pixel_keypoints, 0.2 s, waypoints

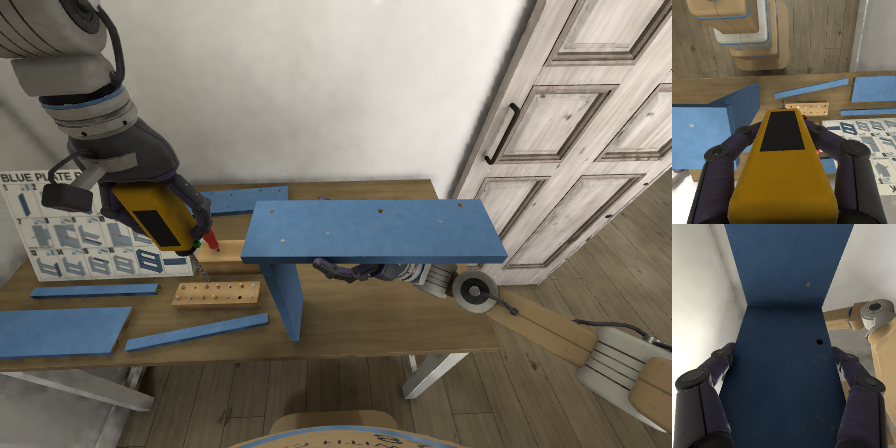R -17 12 415, -85 -35 -39, -1 75 -66, 103, tips 0 -60 146, 0 59 146. L -210 9 355, 0 68 73, -100 3 -3, 35, tips 0 26 145, 0 -26 146. Base. Camera 673, 0 -66 -75

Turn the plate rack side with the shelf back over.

R548545501488472490486553514t500545496i500435484 L286389499324510500354508499t500463481i500552469 B500500500
